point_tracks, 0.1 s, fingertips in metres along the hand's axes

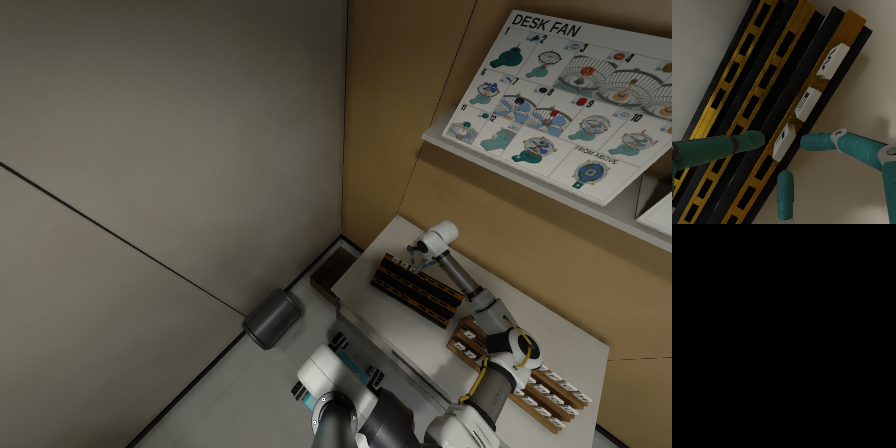R 369 196 1027, -2 56 83, 55 -69 48, 36, tips 0 -27 199, 19 13 199, -19 13 199. Base. Camera 1127, 0 -55 -83
0: (424.8, 254.2, 0.927)
1: (413.2, 270.6, 1.013)
2: (417.8, 261.0, 1.040)
3 thumb: (0.000, -0.027, 0.199)
4 index: (0.019, 0.013, 0.199)
5 middle: (-0.019, 0.013, 0.199)
base: (0.000, 0.000, 0.000)

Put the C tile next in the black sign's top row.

0: (434.9, 257.2, 0.891)
1: (421.5, 275.0, 0.975)
2: (427.3, 262.9, 1.007)
3 thumb: (0.000, -0.031, 0.199)
4 index: (0.026, 0.015, 0.200)
5 middle: (-0.027, 0.016, 0.200)
